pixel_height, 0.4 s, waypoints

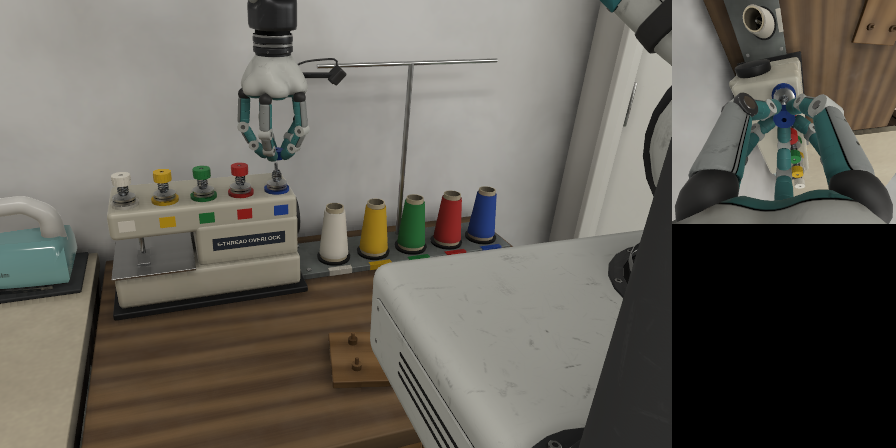R -92 276 843, 0 100 0, -73 0 -69, 21, tips 0 -19 146, 17 -6 146, 11 15 146, -11 15 146, -17 -6 146. Base. Camera 524, 1 44 90, 100 -2 0

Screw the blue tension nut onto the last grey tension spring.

R275152240500500500485t500508496i488504494m495489494r505490495l510504494 B500500500
